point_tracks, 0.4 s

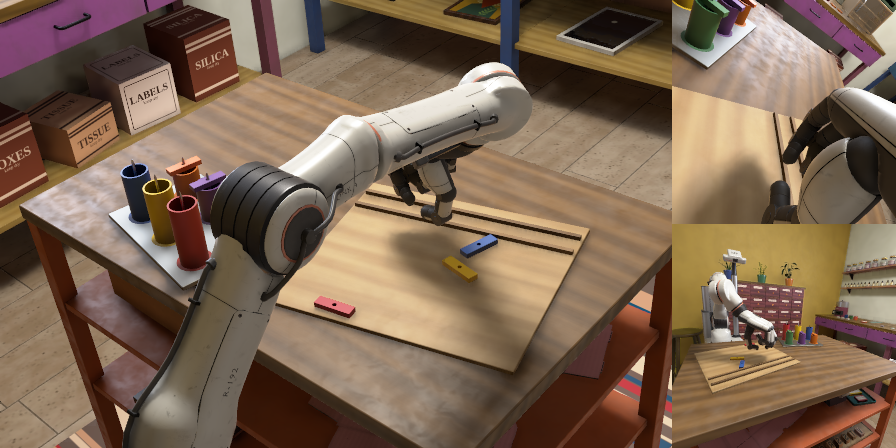R 133 -21 1484, 6 78 62, -55 -50 67, 11, tips 25 43 154, 25 90 156, 9 61 105, -14 57 94, -31 56 85. Base. Camera 902, -10 -81 -57
0: (418.9, 147.3, 1.409)
1: (425.0, 214.9, 1.474)
2: (413.0, 205.2, 1.495)
3: (0.025, 0.043, 0.154)
4: (0.025, 0.090, 0.156)
5: (0.009, 0.061, 0.105)
6: (-0.014, 0.057, 0.094)
7: (-0.031, 0.056, 0.085)
base: (0.000, 0.000, 0.000)

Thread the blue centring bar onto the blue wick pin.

0: (472.9, 163.8, 1.386)
1: (477.1, 232.0, 1.449)
2: (464.1, 222.0, 1.471)
3: (0.025, 0.042, 0.154)
5: (0.009, 0.062, 0.105)
7: (-0.030, 0.056, 0.085)
